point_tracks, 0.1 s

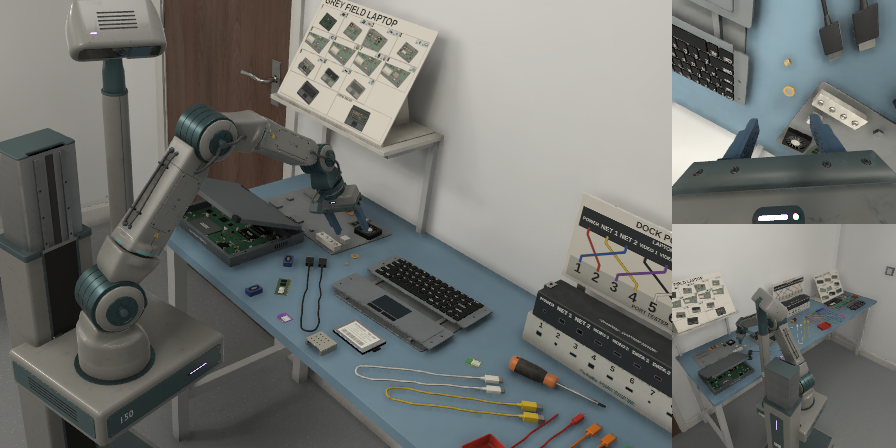R 38 10 1924, 37 73 57, -88 8 47, 66. Base. Camera 1013, 8 -87 -48
0: (332.5, 190.9, 1.855)
1: (365.6, 225.6, 1.903)
2: (335.2, 228.2, 1.944)
base: (0.000, 0.000, 0.000)

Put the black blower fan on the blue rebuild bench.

0: (345.6, 186.9, 1.894)
1: (375.6, 219.6, 1.954)
2: (347.8, 214.3, 2.002)
